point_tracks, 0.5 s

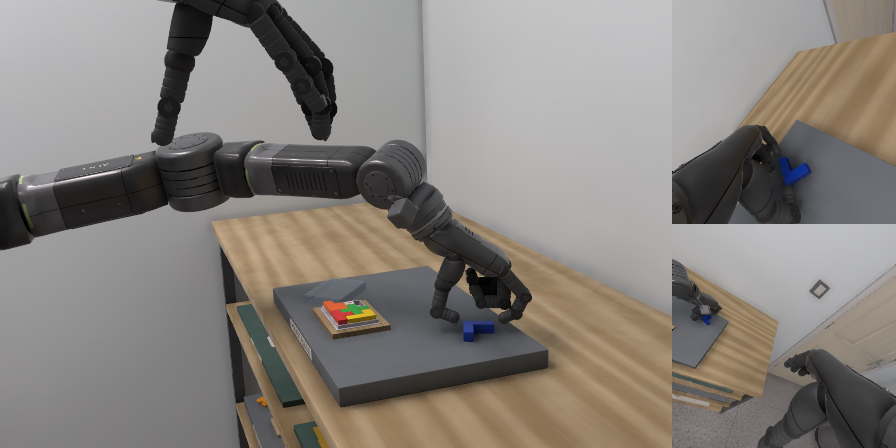R -71 -74 570, 6 97 24, 100 -6 2, 96, tips 15 -12 123, 21 106 124, 4 106 125, -13 107 122, -28 104 102. L 181 129 960, 6 97 24, -99 2 16, 30, tips 16 -16 107, 16 -78 108, 6 -43 74, -10 -40 66, -21 -39 59. Camera 401, -6 -97 -24
0: (225.9, -43.8, 0.541)
1: (163.0, 128.8, 0.569)
2: (317.2, 119.5, 0.572)
3: (0.015, -0.012, 0.123)
4: (0.021, 0.106, 0.124)
5: (0.004, 0.106, 0.125)
6: (-0.013, 0.107, 0.122)
7: (-0.028, 0.104, 0.102)
10: (476.9, 233.1, 0.931)
11: (458.0, 324.3, 0.964)
12: (498.1, 324.5, 0.956)
13: (0.016, -0.016, 0.107)
14: (0.016, -0.078, 0.108)
15: (0.006, -0.043, 0.074)
16: (-0.010, -0.040, 0.066)
17: (-0.021, -0.039, 0.059)

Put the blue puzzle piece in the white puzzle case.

0: (225.3, -44.0, 0.541)
1: (162.7, 128.7, 0.569)
2: (316.9, 119.2, 0.571)
10: (477.1, 234.9, 0.931)
11: (460.1, 326.1, 0.964)
12: (496.3, 326.2, 0.957)
13: (0.017, -0.021, 0.106)
14: (0.017, -0.074, 0.108)
16: (-0.010, -0.040, 0.065)
